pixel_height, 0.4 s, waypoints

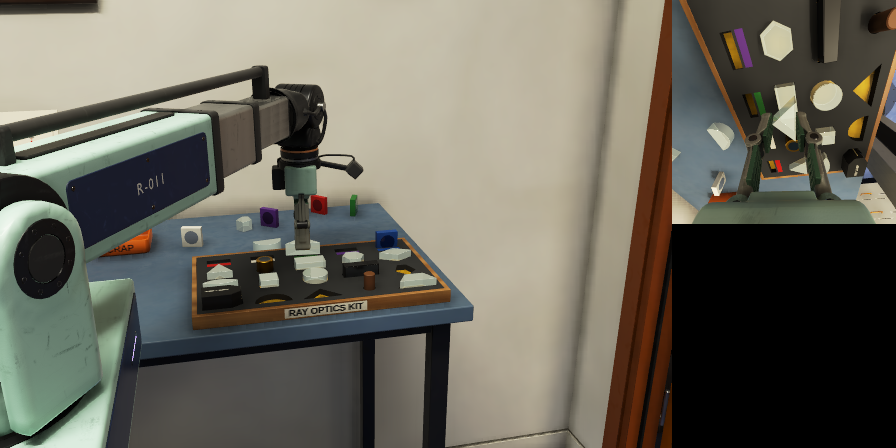R -65 389 1055, 0 100 0, 8 0 -100, 29. Base. Camera 462, -1 33 94, 100 2 0

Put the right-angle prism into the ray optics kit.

R317259071500488500471 B500500500
